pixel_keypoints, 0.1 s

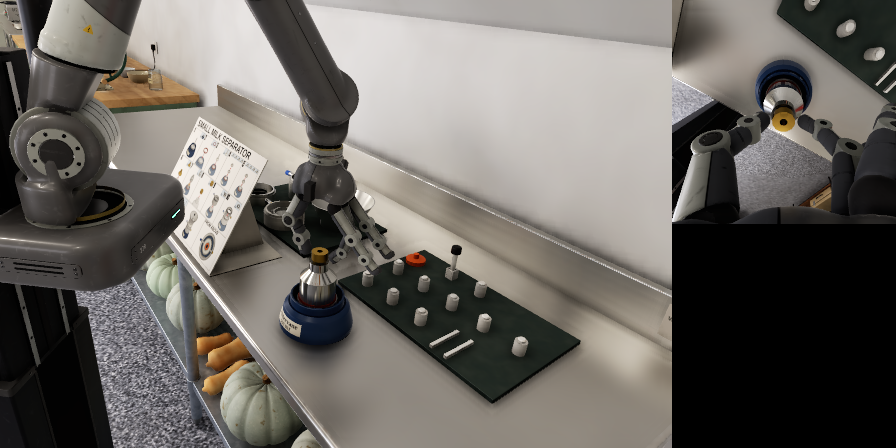R -30 46 918, -6 90 44, 91 23 -35, 37, tips 0 -31 176, 30 124 158, 0 29 178, -30 121 161. Base. Camera 620, 6 -90 -44

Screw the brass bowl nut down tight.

R487447501468533489498535513t500500500i500501499m500500500r500505496 B500500500
